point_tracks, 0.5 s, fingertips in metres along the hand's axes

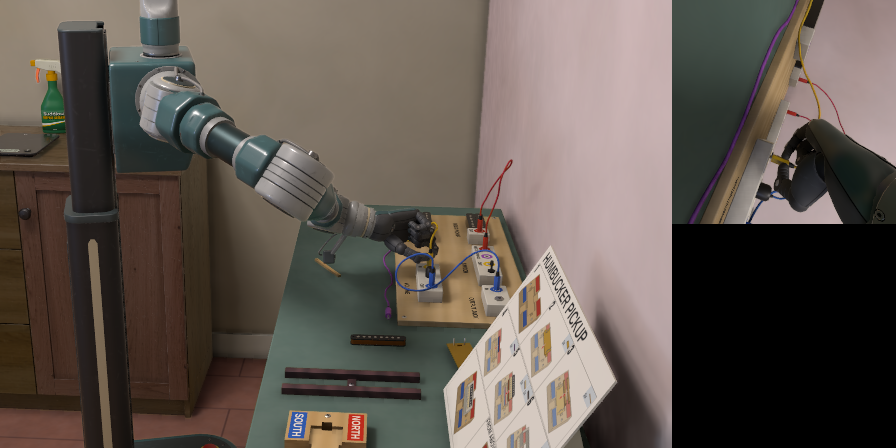R 189 64 1760, 75 55 -36, 58 -31 75, 0, tips 17 35 106, 19 55 108, 7 45 62, -10 43 56, -22 42 51. Base. Camera 713, 2 -94 -34
0: (385.0, 222.3, 1.803)
1: (430.9, 258.4, 1.752)
2: (436.1, 254.8, 1.767)
3 thumb: (0.017, 0.035, 0.106)
4 index: (0.019, 0.055, 0.108)
5 middle: (0.007, 0.045, 0.062)
6 ring: (-0.010, 0.043, 0.056)
7 little: (-0.022, 0.042, 0.051)
base: (0.000, 0.000, 0.000)

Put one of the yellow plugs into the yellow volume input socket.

0: (384.4, 229.1, 1.807)
1: (429.8, 266.0, 1.757)
2: (435.2, 262.3, 1.772)
3 thumb: (0.021, 0.059, 0.090)
4 index: (0.024, 0.033, 0.090)
5 middle: (0.007, 0.045, 0.061)
6 ring: (-0.010, 0.043, 0.055)
7 little: (-0.021, 0.042, 0.051)
